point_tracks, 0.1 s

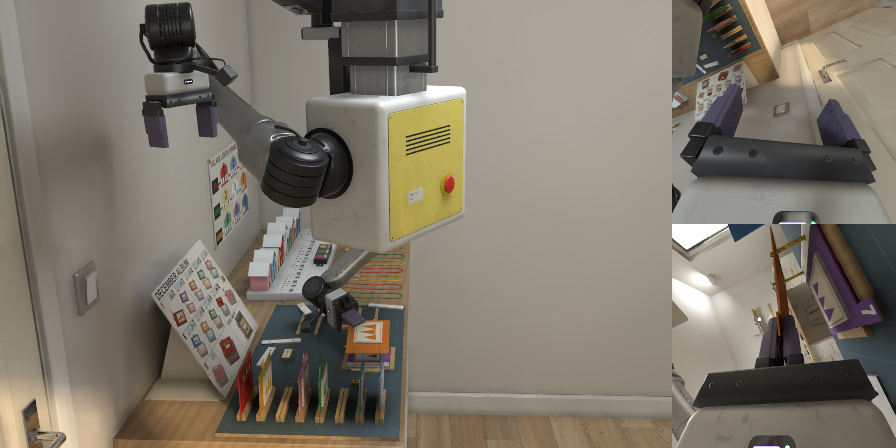R 53 257 1908, 57 39 -72, 7 85 52, 5. L -252 -148 1228, 7 96 27, -62 25 -74, 94. Base. Camera 855, -3 -96 -27
0: (329.2, 300.9, 1.994)
1: (355.4, 319.1, 1.901)
2: (356.0, 326.6, 1.914)
10: (173.7, 59.7, 1.196)
11: (155.1, 139.4, 1.185)
12: (208.5, 128.4, 1.270)
base: (0.000, 0.000, 0.000)

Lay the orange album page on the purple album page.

0: (329.7, 307.2, 1.998)
1: (356.0, 326.4, 1.907)
2: (356.5, 332.4, 1.917)
10: (173.7, 59.6, 1.195)
11: (155.1, 139.4, 1.185)
12: (208.5, 128.4, 1.270)
